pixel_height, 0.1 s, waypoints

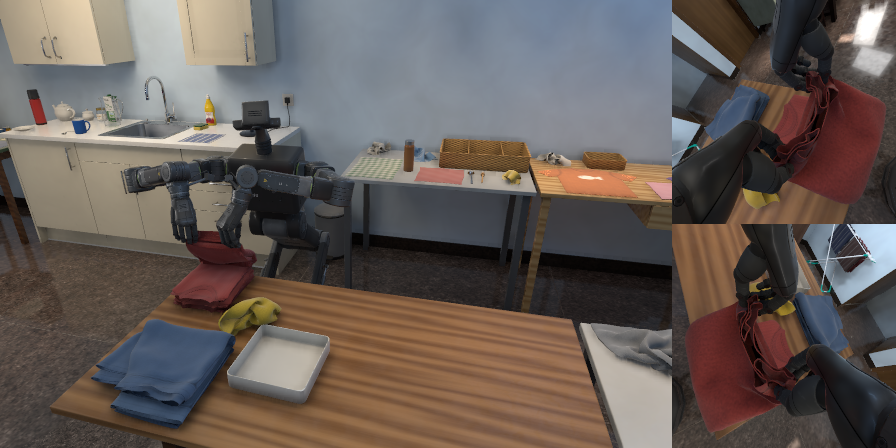R -492 655 1326, -8 97 21, 36 23 -91, 1, tips 18 44 122, 22 61 126, 4 59 125, -13 54 122, -27 56 109. L -341 656 1290, 16 98 15, 73 -22 64, 1, tips 17 -42 123, 21 -59 126, 4 -57 125, -12 -52 122, -28 -54 110. Base. Camera 843, -1 42 91, 100 2 0

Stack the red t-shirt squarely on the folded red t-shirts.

R188246165503499501499t500515492i499484494m501495498r500501500l500500500 L231251164502501497499t502480491i499514495m501506497r500500500l500499500 B500500500
